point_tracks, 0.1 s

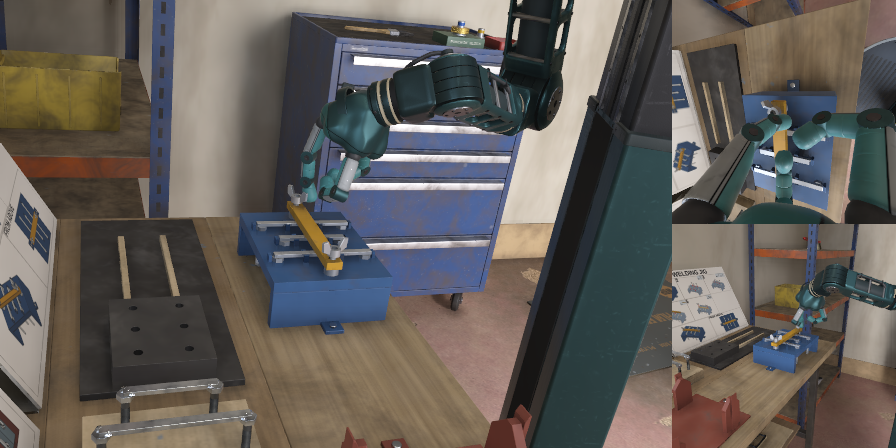R -33 -44 937, -52 73 45, 81 59 -2, 10, tips 0 1 152, 17 10 112, -17 10 113. Base. Camera 442, 13 -91 -40
0: (357.5, 122.8, 0.883)
1: (302.7, 185.1, 0.937)
2: (320.4, 197.9, 0.937)
3: (0.000, 0.001, 0.152)
4: (0.017, 0.010, 0.112)
5: (-0.017, 0.010, 0.113)
base: (0.000, 0.000, 0.000)

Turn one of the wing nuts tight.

0: (349.7, 124.1, 0.871)
1: (294.4, 187.1, 0.925)
2: (313.0, 200.5, 0.925)
3: (0.000, 0.003, 0.152)
